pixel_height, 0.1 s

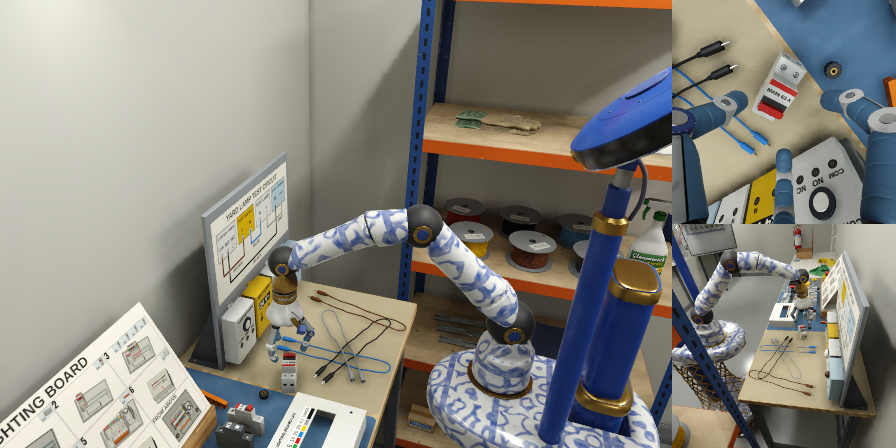R -115 893 1044, -1 100 0, -100 -1 -2, 74, tips 0 -45 146, 39 22 146, -39 23 146. Base. Camera 1013, 1 46 89, 100 -1 0

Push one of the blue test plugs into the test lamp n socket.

R285340121501487500478t500512488i489494488m511494487 B500500500
